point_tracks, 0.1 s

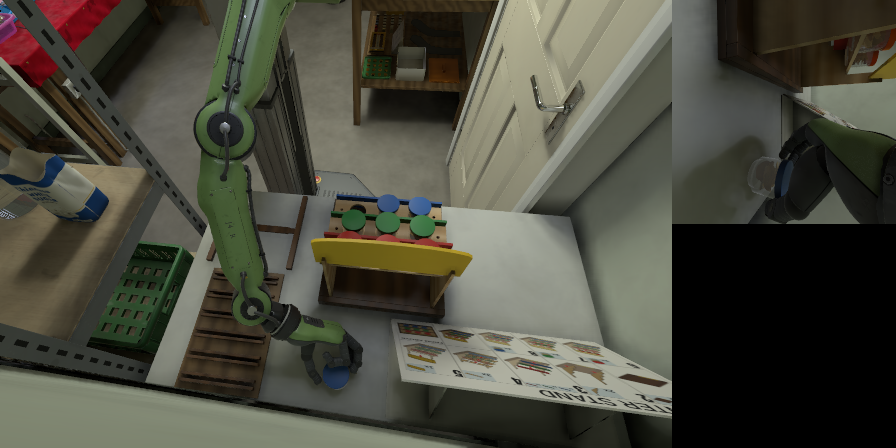R -3 287 639, 25 95 20, 94 -28 17, 56, tips 15 11 124, 23 82 125, 6 82 125, -10 40 66. Base. Camera 741, -6 -52 -85
0: (317.8, 315.1, 0.615)
1: (315.2, 376.7, 0.632)
2: (351.8, 362.7, 0.645)
3: (0.015, 0.011, 0.124)
4: (0.023, 0.082, 0.125)
5: (0.006, 0.082, 0.125)
6: (-0.010, 0.040, 0.066)
base: (0.000, 0.000, 0.000)

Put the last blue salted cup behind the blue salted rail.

0: (317.9, 314.9, 0.616)
1: (315.5, 376.8, 0.632)
2: (352.0, 362.7, 0.645)
3: (0.015, 0.010, 0.124)
